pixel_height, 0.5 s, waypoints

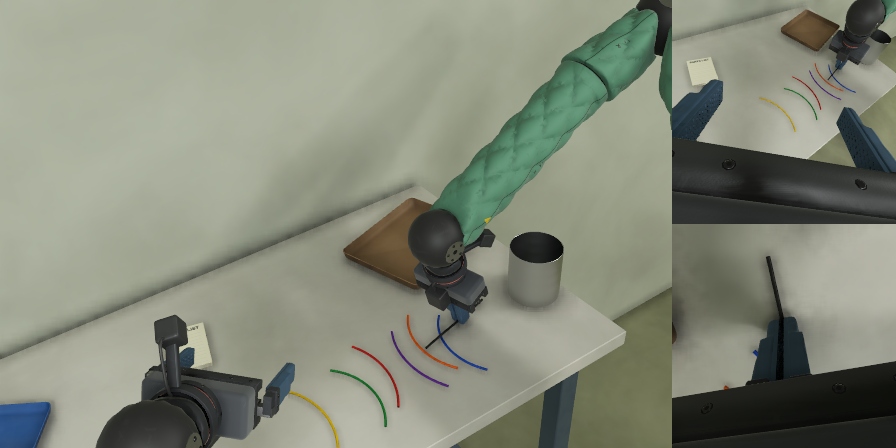R 136 869 935, 21 96 21, 72 0 -70, 3. L -167 597 580, 19 44 88, 97 5 -23, 110. Camera 884, -5 58 82, 100 9 0

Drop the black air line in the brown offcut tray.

R459295056500500500497 L236366288500500500500
